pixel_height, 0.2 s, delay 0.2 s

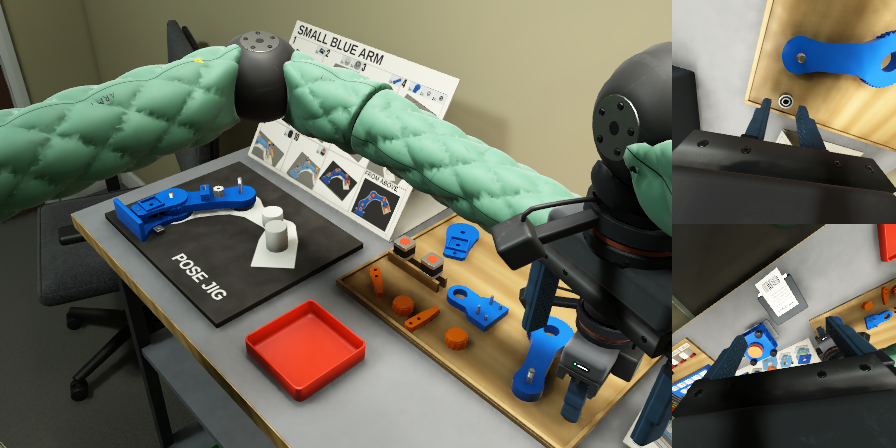R 196 364 325, 0 100 0, -42 0 91, 110. L 305 617 498, 0 100 1, 66 0 75, 36. Base. Camera 663, 0 58 81, 100 -1 0

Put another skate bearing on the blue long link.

R587365299 L577397046 B500500500
